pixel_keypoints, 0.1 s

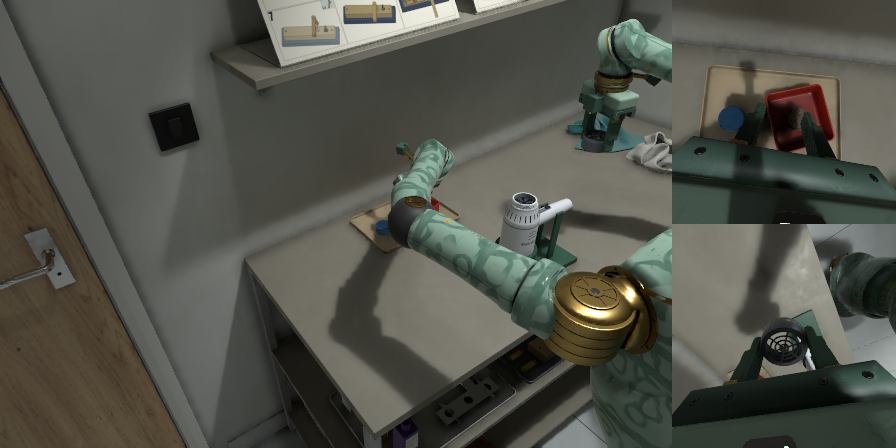R 578 -186 1053, 9 79 61, 27 56 -78, 55. L 192 -74 1281, -15 35 92, 92 -29 26, 49. Base. Camera 802, -8 -80 -59

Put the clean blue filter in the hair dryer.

R771296500747364496768384504 L569437484571460487542473484 B500500500
